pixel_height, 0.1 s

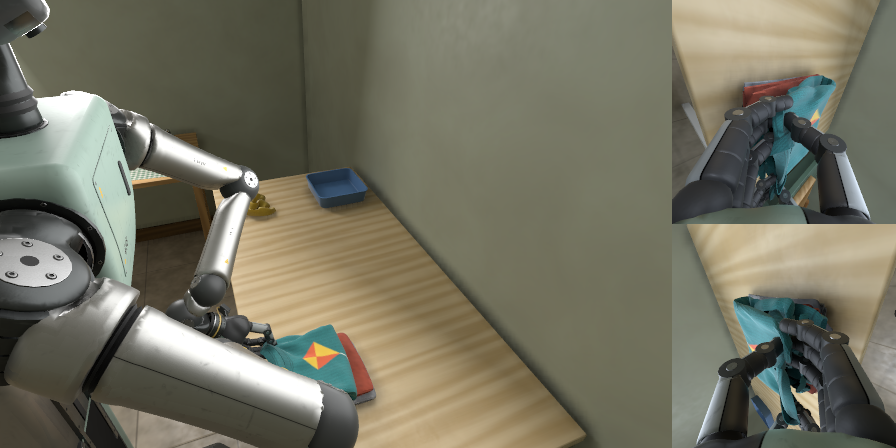R -114 801 482, 67 69 27, -66 72 -21, 2, tips 0 -7 143, 23 5 145, 0 13 147, -23 6 145. L -165 800 624, 69 69 23, 63 -73 26, 0, tips 0 7 145, 23 1 144, 0 -10 149, -23 4 144. Base. Camera 897, 0 57 82, 100 0 0

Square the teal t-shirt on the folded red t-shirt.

R280399093500500500498t500506498i500500500m500493498r500499500 L266345094500500500501t500489495i500500500m500512495r500501500 B500500500
